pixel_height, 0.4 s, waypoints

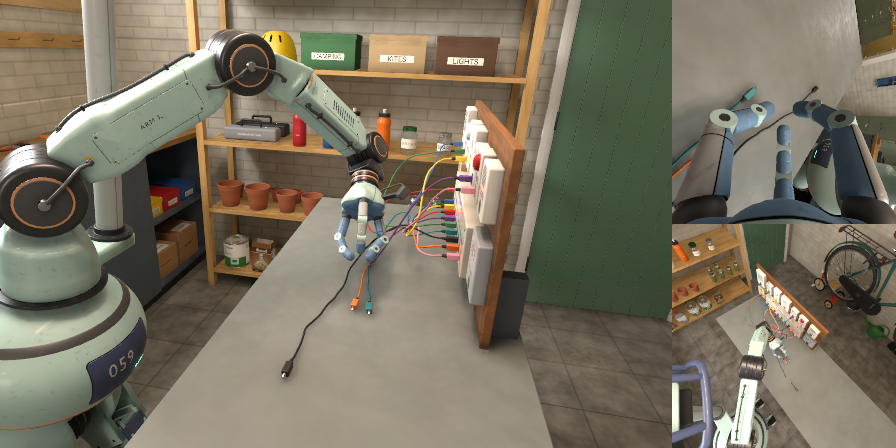R 59 368 797, -7 61 -79, -88 -41 -24, 25, tips 0 -21 147, 18 10 147, -18 10 146. Base. Camera 477, 1 36 93, 100 -3 0

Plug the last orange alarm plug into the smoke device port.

R356282050500477500501t500500500i500500500m500500500
